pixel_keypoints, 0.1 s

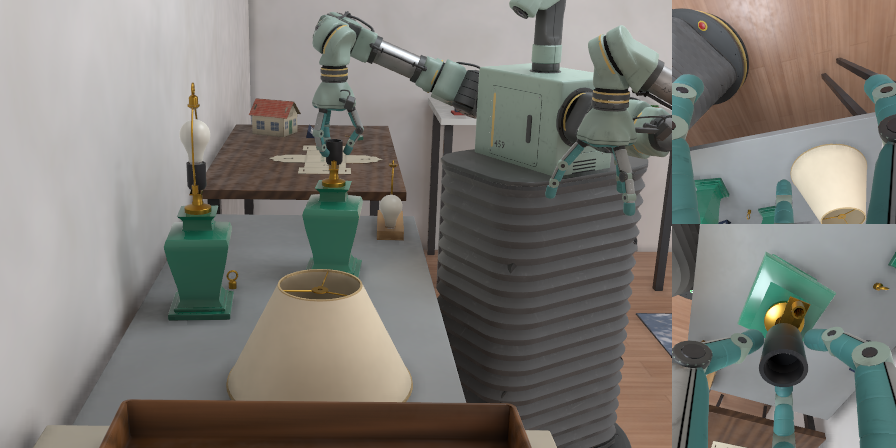R -5 -169 1882, -1 95 30, -99 -5 13, 42, tips 0 -29 146, 25 14 147, -25 14 146. L 454 -51 1451, -1 95 30, 29 29 -91, 142, tips 0 82 147, 71 -41 147, -71 -41 147. Base. Camera 1421, 1 -95 -30

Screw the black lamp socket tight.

R497304500509383508486387493t500504500i497497500m503498500 L769352500 B500500500
